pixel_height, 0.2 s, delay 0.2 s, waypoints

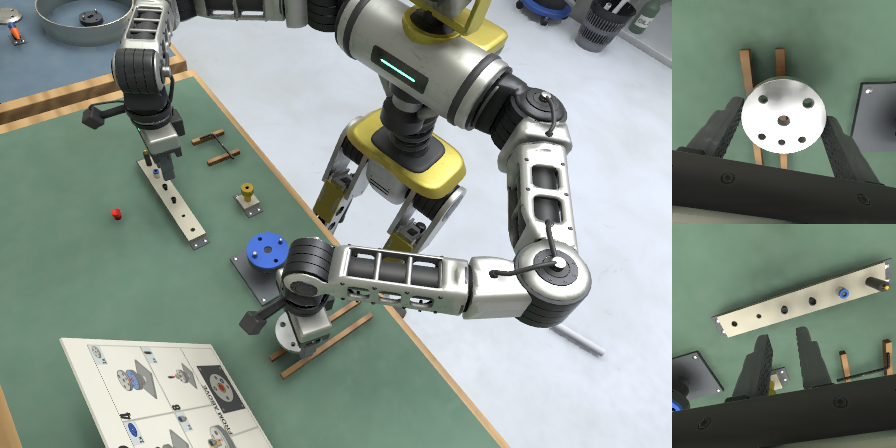R -232 634 550, 0 100 0, -53 0 85, 24. L 32 693 275, 0 100 0, -38 0 92, 75. Base. Camera 756, 11 81 58, 99 -14 0

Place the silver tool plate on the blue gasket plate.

R164167122500499500500 L282275116500451500490 B500500500
